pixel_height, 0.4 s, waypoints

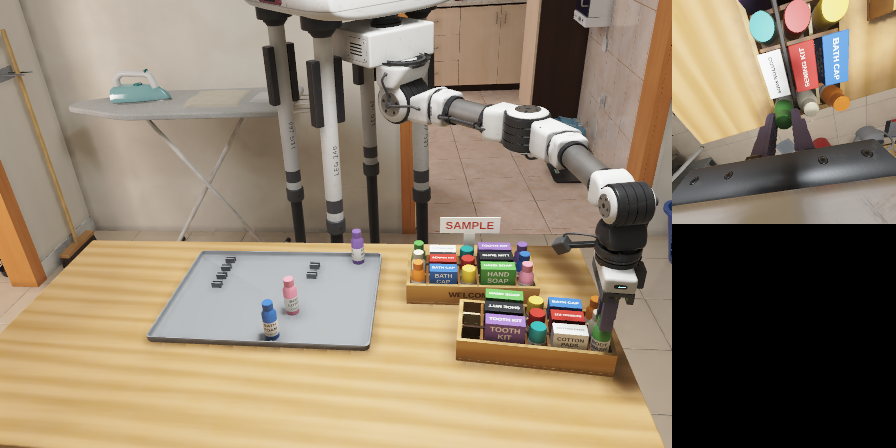R 417 649 768, 1 100 0, 24 0 97, 20. Base. Camera 759, -4 49 87, 100 7 0

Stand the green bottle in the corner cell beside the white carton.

R602325093500500500491 B500500500
